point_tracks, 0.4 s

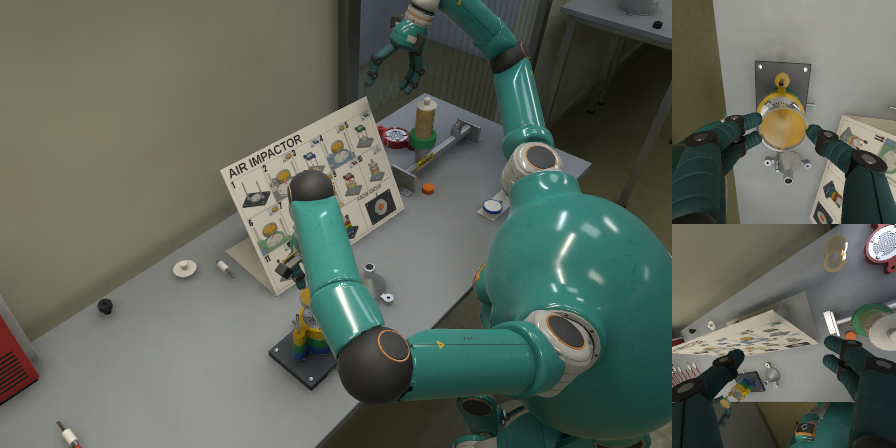R 121 -323 1300, -36 77 53, 82 -1 57, 88, tips 0 -53 145, 12 52 147, -12 52 147. L -40 124 1031, -1 74 68, -74 -46 49, 48, tips 0 33 145, 12 -32 147, -12 -32 146. Base. Camera 957, 0 -73 -68
0: (410.3, 32.6, 1.236)
1: (369.4, 79.1, 1.269)
2: (405.7, 85.3, 1.330)
3: (0.000, -0.053, 0.145)
4: (0.012, 0.052, 0.147)
5: (-0.012, 0.052, 0.147)
10: (311.8, 244.4, 0.950)
11: (299.9, 281.8, 1.048)
12: (326.7, 301.1, 1.015)
13: (0.000, 0.033, 0.145)
14: (0.012, -0.032, 0.147)
15: (-0.012, -0.032, 0.146)
base: (0.000, 0.000, 0.000)

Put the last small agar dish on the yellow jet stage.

0: (417.5, 22.2, 1.317)
1: (380.0, 66.8, 1.362)
2: (409.0, 64.2, 1.431)
10: (315.8, 256.5, 0.976)
11: (307.0, 293.8, 1.070)
12: (327.6, 308.7, 1.044)
13: (0.000, 0.024, 0.144)
14: (0.012, -0.025, 0.145)
15: (-0.012, -0.024, 0.145)
